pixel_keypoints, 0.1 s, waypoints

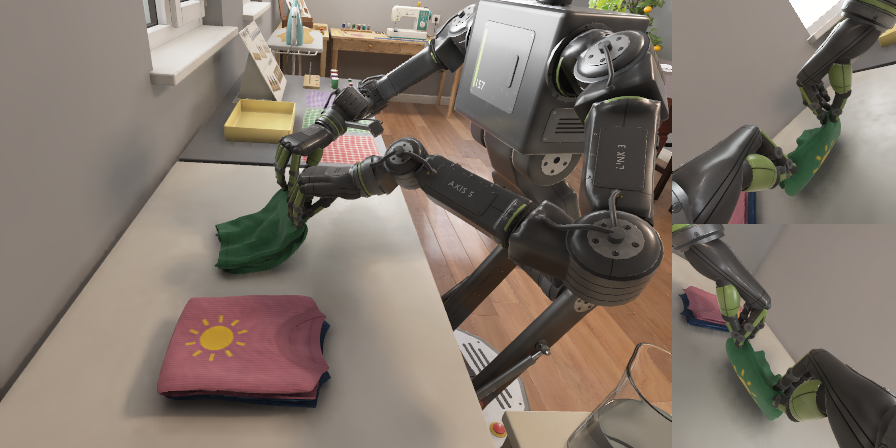R -91 -77 867, -34 91 25, -64 -3 -77, 1, tips 17 37 125, 23 53 126, 3 53 126, -13 47 122, -28 49 109. L -58 -14 769, -44 71 55, 87 50 5, 0, tips 15 -46 124, 25 -45 124, 3 -55 129, -12 -47 121, -28 -49 109. Base. Camera 495, 7 -85 -52

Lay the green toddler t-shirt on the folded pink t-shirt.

R471356496456441494451440500t502534484i496480491m501490494r500500500l500501500 L493405496470487496461479497t504471486i495509494m502517492r500500500l500500500 B500500500
